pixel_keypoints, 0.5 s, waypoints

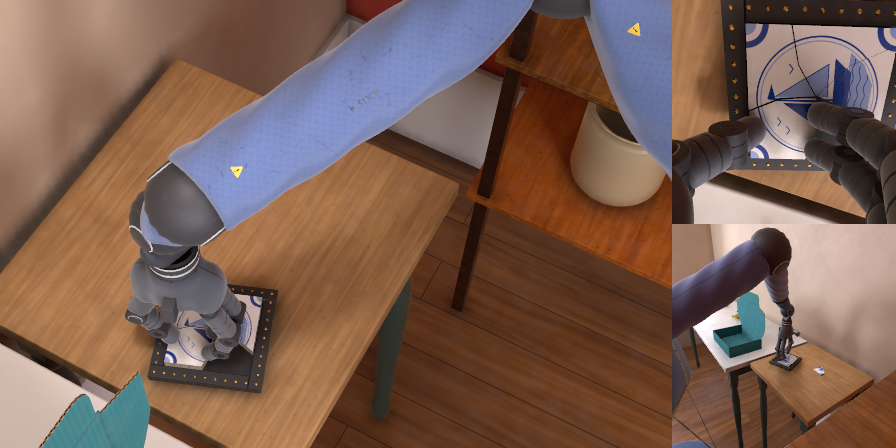R -184 139 1405, -1 55 83, 99 14 -7, 30, tips 0 -25 176, 15 27 178, -15 27 178. Base. Camera 1311, 2 -54 -84

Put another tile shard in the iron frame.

R344593499330658500376669500t500494500i500503500m500503500 B500501500
